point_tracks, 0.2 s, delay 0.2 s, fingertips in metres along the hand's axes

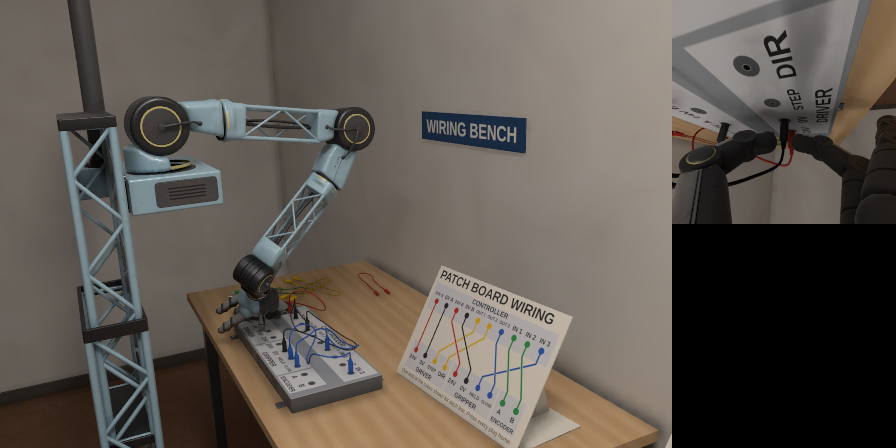R -220 279 1811, -2 53 85, -99 9 -8, 17, tips 0 -21 158, 30 120 161, 0 19 160, -30 123 158. Base. Camera 765, -5 -97 -24
0: (258.0, 299.4, 1.709)
1: (267.5, 315.7, 1.812)
2: (255.2, 316.9, 1.809)
3 thumb: (0.000, -0.021, 0.158)
4 index: (0.030, 0.120, 0.161)
5 middle: (0.000, 0.019, 0.160)
6 ring: (-0.030, 0.123, 0.158)
base: (0.000, 0.000, 0.000)

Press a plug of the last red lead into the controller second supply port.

0: (267.1, 276.3, 1.702)
1: (274.0, 300.7, 1.792)
2: (261.6, 301.0, 1.789)
4 index: (0.030, 0.124, 0.158)
5 middle: (0.000, 0.018, 0.160)
6 ring: (-0.030, 0.124, 0.157)
